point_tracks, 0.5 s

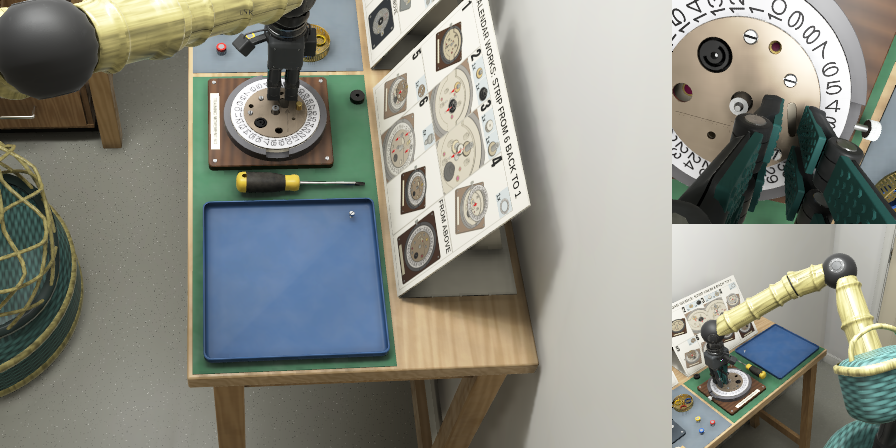R -91 -234 1709, -9 52 85, -5 -85 52, 14. Camera 1396, 7 -53 -85
0: (284.7, 37.1, 1.607)
1: (281.7, 93.0, 1.700)
2: (281.2, 77.4, 1.718)

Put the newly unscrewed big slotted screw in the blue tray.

0: (288.9, 29.4, 1.611)
1: (277.0, 81.8, 1.707)
2: (294.7, 72.6, 1.720)
